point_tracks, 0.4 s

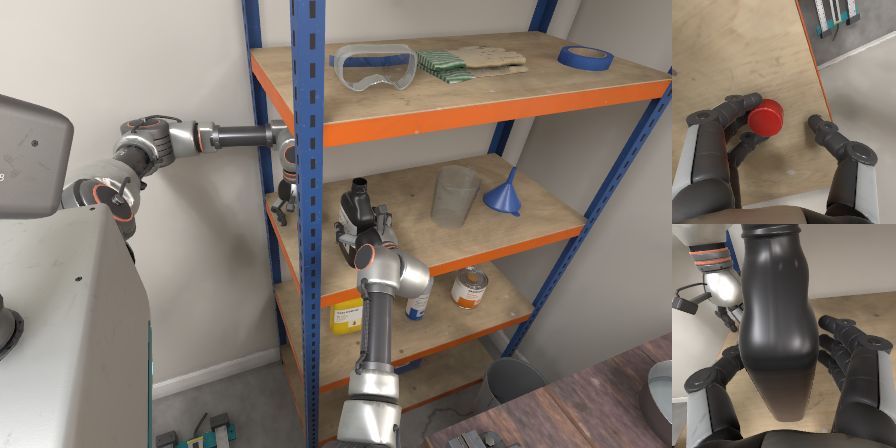R 52 -2 900, -33 -42 85, 94 -18 27, 77, tips 0 -47 145, 23 47 147, 0 47 147, -23 47 147. L -108 -3 1036, -3 77 64, -99 -12 9, 66, tips 0 37 144, 23 -33 146, 0 -46 146, -23 -23 145. Camera 680, 4 -77 -64
0: (377.8, 245.8, 0.799)
1: (337.8, 225.9, 0.887)
2: (375.1, 218.6, 0.913)
3: (0.000, -0.047, 0.145)
4: (0.023, 0.047, 0.147)
5: (0.000, 0.047, 0.147)
6: (-0.023, 0.047, 0.147)
10: (294.5, 185.9, 0.959)
11: (280.9, 220.2, 1.040)
12: (311.2, 223.8, 1.032)
13: (0.000, 0.037, 0.144)
14: (0.023, -0.033, 0.146)
15: (0.000, -0.046, 0.146)
16: (-0.023, -0.023, 0.145)

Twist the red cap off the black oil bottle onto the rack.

0: (377.7, 246.1, 0.799)
1: (336.7, 226.4, 0.887)
2: (376.1, 218.7, 0.915)
3: (0.000, -0.050, 0.144)
4: (0.023, 0.049, 0.147)
5: (0.000, 0.049, 0.146)
6: (-0.023, 0.049, 0.146)
10: (294.7, 186.2, 0.960)
11: (281.5, 220.5, 1.040)
12: (310.9, 224.0, 1.033)
13: (0.000, 0.036, 0.145)
14: (0.023, -0.044, 0.146)
15: (0.000, -0.044, 0.146)
16: (-0.023, -0.052, 0.144)
